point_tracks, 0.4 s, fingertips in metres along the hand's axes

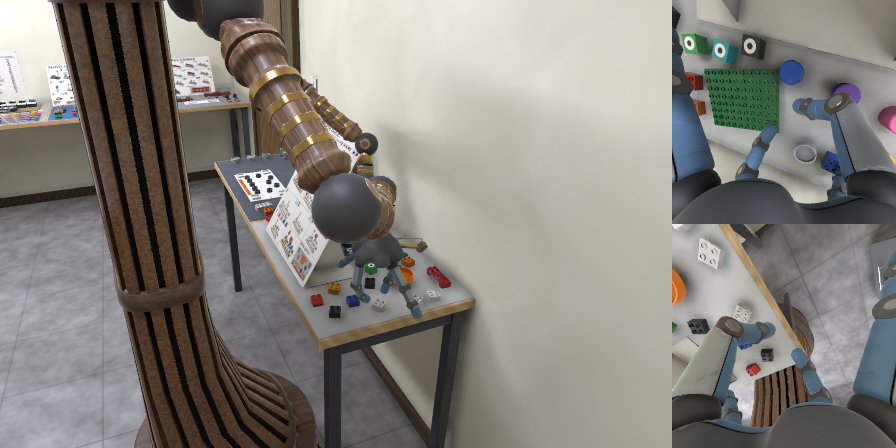R 103 178 1297, 0 89 45, -79 28 -55, 41, tips 0 -31 179, 146 0 157, 0 30 179, -145 0 159. L 94 2 1769, -4 99 14, -99 -6 13, 41, tips 0 30 179, 146 0 157, 0 -30 179, -148 0 156. Base. Camera 864, 0 -89 -45
0: (376.3, 251.5, 1.243)
1: (383.1, 287.1, 1.314)
2: (365.7, 295.4, 1.281)
3 thumb: (0.000, -0.031, 0.179)
4 index: (0.146, 0.000, 0.157)
5 middle: (0.000, 0.030, 0.179)
6 ring: (-0.145, 0.000, 0.159)
10: (363.1, 189.9, 1.753)
11: (352.9, 223.0, 1.773)
12: (369.9, 224.0, 1.765)
13 thumb: (0.000, 0.030, 0.179)
14 index: (0.146, 0.000, 0.157)
15 middle: (0.000, -0.030, 0.179)
16 ring: (-0.148, 0.000, 0.156)
base: (0.000, 0.000, 0.000)

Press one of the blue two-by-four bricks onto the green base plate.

0: (376.4, 251.4, 1.243)
1: (383.3, 287.1, 1.315)
2: (365.8, 295.4, 1.281)
5 middle: (0.000, 0.031, 0.179)
6 ring: (-0.146, 0.000, 0.158)
10: (362.0, 190.8, 1.748)
11: (351.7, 224.0, 1.767)
12: (368.7, 225.1, 1.759)
16 ring: (-0.146, 0.000, 0.158)
